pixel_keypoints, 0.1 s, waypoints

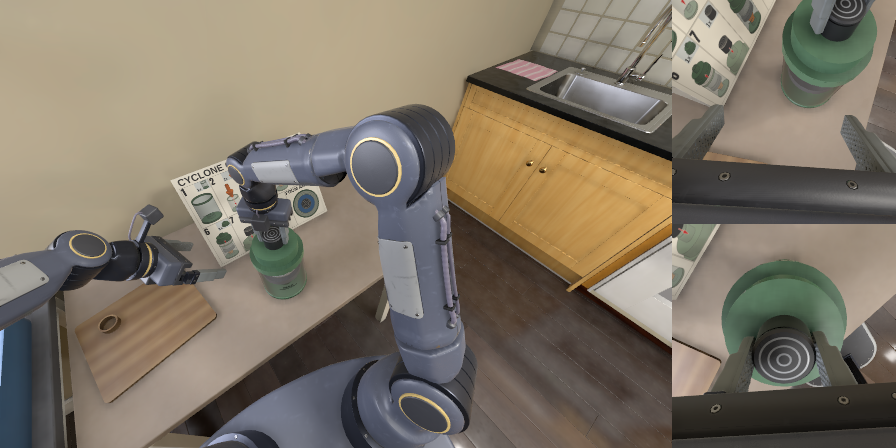R -158 33 669, 0 64 76, 99 11 -9, 52. L -297 79 592, 37 12 92, 81 45 -38, 110. Base. Camera 749, 0 -65 -76

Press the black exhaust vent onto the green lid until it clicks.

R428471508426518506449522507 L312551503385573502349530502 B500500500
